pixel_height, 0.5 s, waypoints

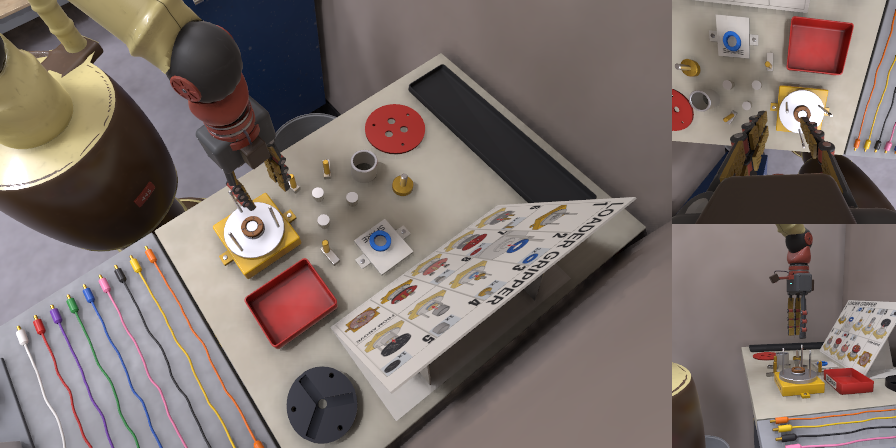R -157 610 346, 2 100 0, -73 1 -69, 53. Base. Camera 784, -5 91 41, 100 5 0

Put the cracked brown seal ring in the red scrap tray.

R241207134500500501499 B500500500
